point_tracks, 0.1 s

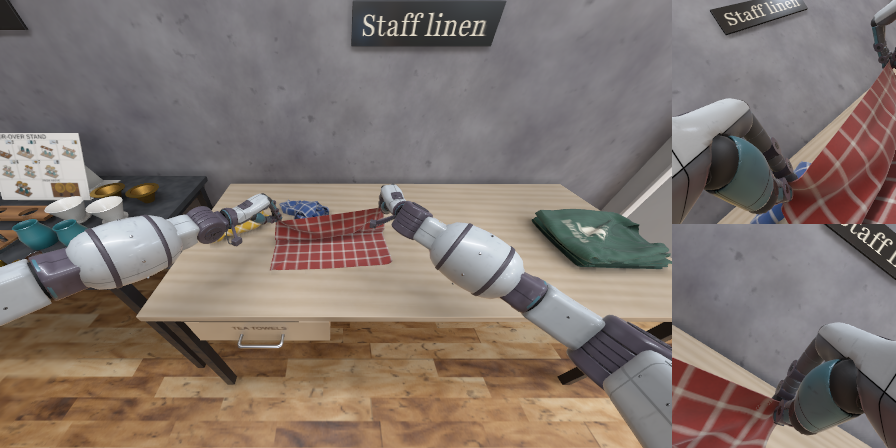R 180 -62 847, 0 27 96, -1 -96 27, 0, tips 21 52 154, 30 65 155, 4 60 153. L -224 -25 836, 34 30 89, -46 88 -12, 0, tips 18 -52 153, 30 -62 155, 3 -62 154. Base. Head 0 40. Camera 1454, 0 -76 -64
0: (390.3, 194.2, 0.731)
1: (382.9, 209.1, 0.844)
2: (382.6, 204.1, 0.849)
3: (0.021, 0.052, 0.154)
4: (0.030, 0.065, 0.155)
5: (0.004, 0.060, 0.153)
10: (253.6, 204.4, 0.730)
11: (273.7, 218.7, 0.835)
12: (276.4, 214.0, 0.838)
13: (0.018, -0.052, 0.153)
14: (0.030, -0.062, 0.155)
15: (0.003, -0.062, 0.154)
base: (0.000, 0.000, 0.000)
head: (0.000, 0.700)

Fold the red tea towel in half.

0: (390.2, 190.1, 0.753)
1: (382.2, 205.0, 0.866)
2: (381.6, 200.0, 0.871)
3: (0.027, 0.093, 0.133)
4: (0.028, 0.037, 0.142)
5: (0.007, 0.049, 0.147)
10: (255.6, 199.7, 0.747)
11: (275.0, 214.4, 0.852)
12: (277.5, 209.7, 0.855)
13: (0.026, -0.091, 0.133)
14: (0.028, -0.035, 0.141)
15: (0.007, -0.049, 0.148)
head: (0.000, 0.698)
